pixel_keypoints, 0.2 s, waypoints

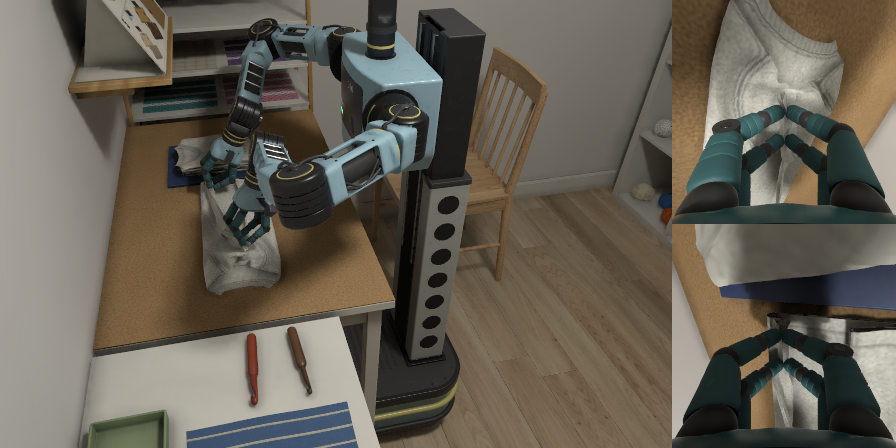R -332 -114 1518, -47 76 45, 86 27 44, 0, tips 19 -10 129, 19 5 128, -19 7 128, -19 -8 129. L -212 29 1288, -30 86 42, -80 1 -59, 0, tips 18 9 129, 19 -7 128, -19 -7 128, -19 8 129. Base. Camera 1640, 0 -80 -60

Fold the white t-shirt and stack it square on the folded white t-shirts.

R395383502374435501381438501t500521488i500472480m500470479r500531479 L422452504405521503413520503t500480489i500529480m500529480r500470480 B500500500
